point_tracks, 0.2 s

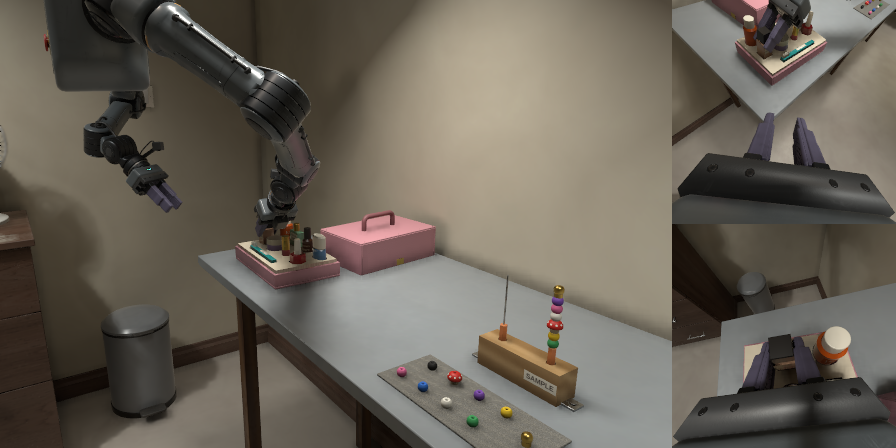R -186 14 1393, -36 50 79, 86 -13 49, 29. L -437 -52 1392, 69 72 -8, -35 25 -90, 29. Base. Camera 453, -1 -97 -26
0: (277.8, 204.3, 1.299)
1: (256.5, 229.4, 1.381)
2: (273.7, 226.9, 1.405)
10: (140.7, 171.6, 1.402)
11: (164.8, 205.6, 1.370)
12: (176.5, 201.7, 1.414)
base: (0.000, 0.000, 0.000)

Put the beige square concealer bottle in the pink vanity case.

0: (278.0, 207.3, 1.301)
1: (261.8, 231.4, 1.390)
2: (268.9, 230.3, 1.400)
10: (140.6, 171.6, 1.402)
11: (164.8, 205.5, 1.370)
12: (176.5, 201.6, 1.414)
